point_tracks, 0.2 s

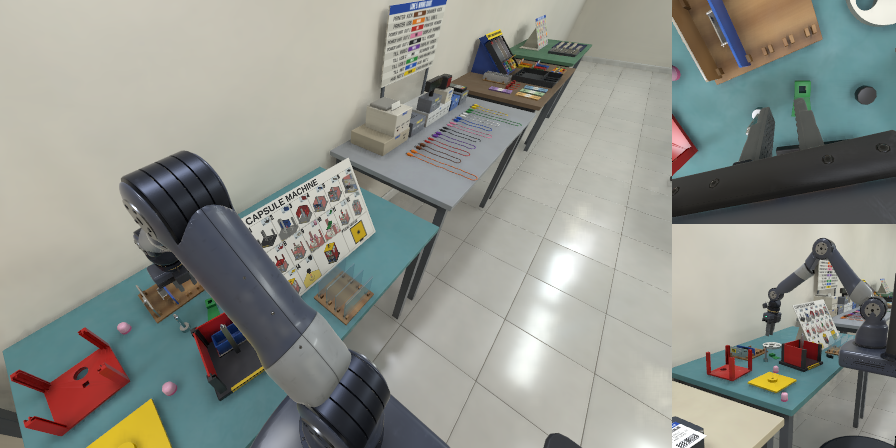R -424 169 772, -13 63 77, 73 -47 50, 24. Base. Camera 1560, 0 -72 -70
0: (171.9, 260.5, 0.680)
1: (178.0, 287.0, 0.761)
2: (193.6, 278.0, 0.783)
base: (0.000, 0.000, 0.000)

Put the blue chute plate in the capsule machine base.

0: (159.6, 256.5, 0.699)
1: (165.8, 281.6, 0.782)
2: (181.2, 272.7, 0.805)
